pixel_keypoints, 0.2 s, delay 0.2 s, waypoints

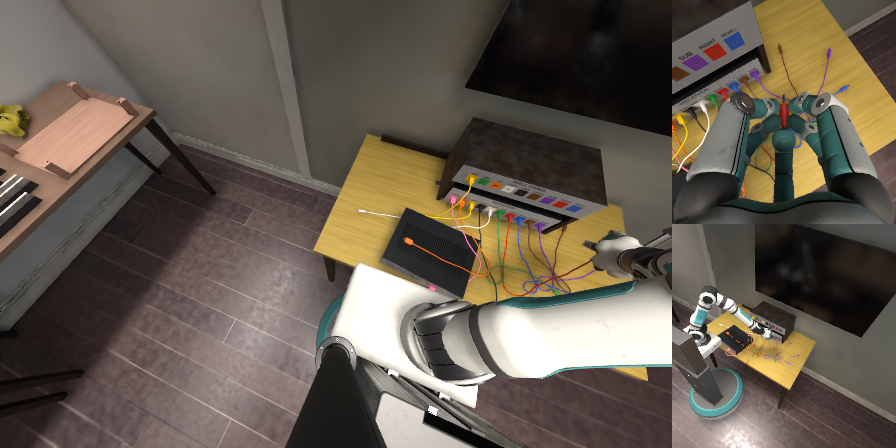R 763 78 645, 50 -5 86, -14 98 13, 20, tips 0 -22 146, 21 -7 146, 9 7 143, 12 -17 93, -9 -6 143. Base. Camera 1637, 0 -42 -91

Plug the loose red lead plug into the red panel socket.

R767519598739496592739508590t500500500i501500501m489491491r500500501l513508490 B500500500
